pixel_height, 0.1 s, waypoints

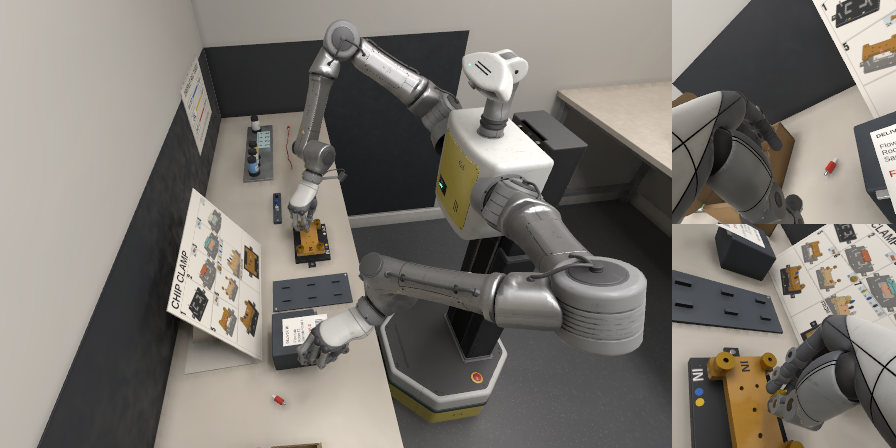R -116 806 875, -5 100 -2, -54 -4 -84, 1, tips 17 41 134, 27 57 136, 6 60 135, -11 46 61. L -50 749 394, -30 94 -16, 83 33 45, 34, tips 14 -16 125, 16 -86 127, 7 -47 80, -11 -43 71. Base. Camera 891, -2 67 74, 100 2 0

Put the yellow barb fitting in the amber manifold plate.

R311231082502499496499t500507498i498496498m500496498r500501499 L319356143500500500501t500501500i500500500m500500500r500500500 B500500500
